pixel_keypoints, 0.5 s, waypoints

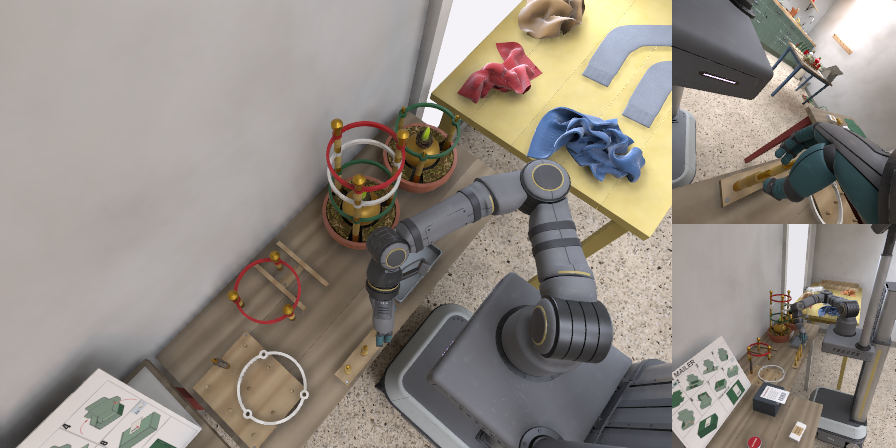R 99 215 965, 2 39 92, -10 92 -38, 28, tips 12 19 105, 20 59 105, 6 60 106. Base. Camera 1106, -2 -39 -92

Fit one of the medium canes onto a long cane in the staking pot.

R547642560544642552543671556t500504500i500499500m499497499 B500500500
